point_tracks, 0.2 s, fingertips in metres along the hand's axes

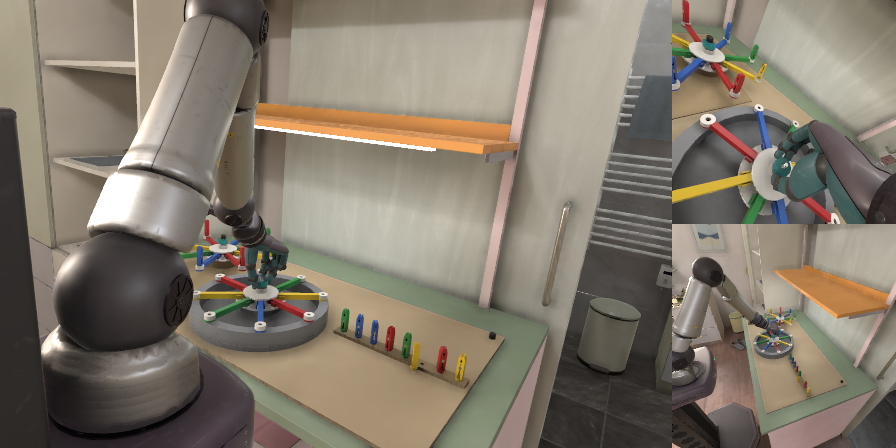R -171 126 977, -11 93 35, 48 -26 84, 22, tips 14 26 124, 24 61 126, 6 66 125, -10 40 66, -22 39 60. Base. Camera 483, 8 -96 -26
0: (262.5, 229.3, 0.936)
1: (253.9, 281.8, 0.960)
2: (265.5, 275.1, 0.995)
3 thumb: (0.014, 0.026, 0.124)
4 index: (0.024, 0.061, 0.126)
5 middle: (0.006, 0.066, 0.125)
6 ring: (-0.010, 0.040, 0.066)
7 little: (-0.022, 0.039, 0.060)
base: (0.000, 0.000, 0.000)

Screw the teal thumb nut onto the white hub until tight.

0: (262.4, 229.8, 0.934)
1: (255.4, 280.0, 0.969)
2: (265.1, 278.5, 0.980)
3 thumb: (0.019, 0.062, 0.109)
4 index: (0.021, 0.047, 0.119)
5 middle: (0.005, 0.048, 0.118)
6 ring: (-0.010, 0.040, 0.063)
7 little: (-0.021, 0.040, 0.058)
